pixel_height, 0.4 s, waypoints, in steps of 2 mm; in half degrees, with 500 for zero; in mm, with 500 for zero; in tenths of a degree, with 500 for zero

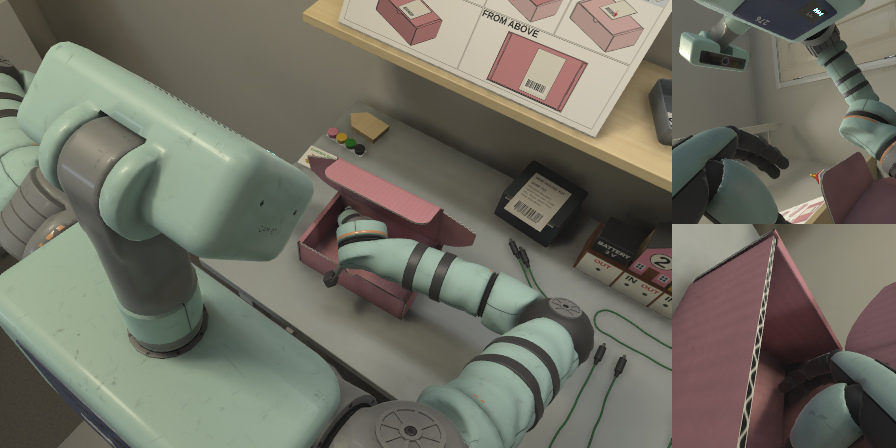R 48 834 519, 32 93 17, -40 -4 92, 62, tips 12 2 105, 18 76 105, 3 76 105. L -102 658 548, 99 13 1, -11 78 62, 62, tips 13 -2 105, 17 -77 105, 4 -77 106. Base. Camera 1653, 0 83 55, 100 0 0

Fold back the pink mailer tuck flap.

R367232409500500500499t500500500i500499500m500500500 L276162493507506515499t500500500i501500500 B500500500
